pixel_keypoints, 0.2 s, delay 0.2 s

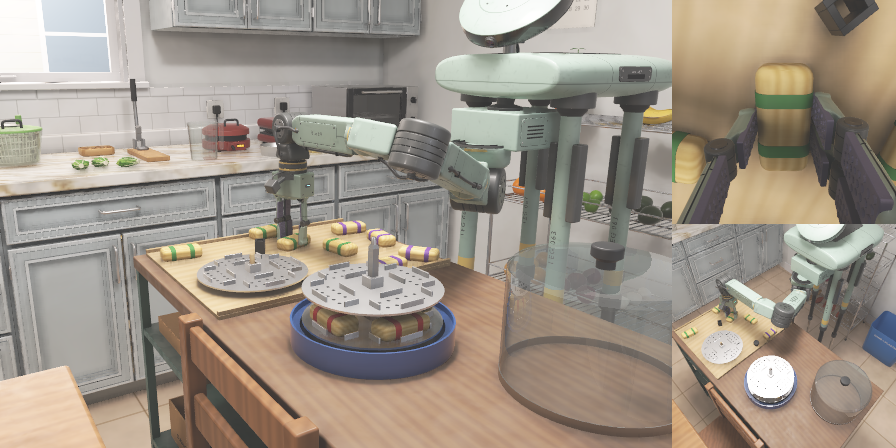R -97 25 1381, -1 97 25, -81 -15 56, 39. Base. Camera 417, 0 -97 -26

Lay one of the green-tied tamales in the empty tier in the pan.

R456425492466505493448500491
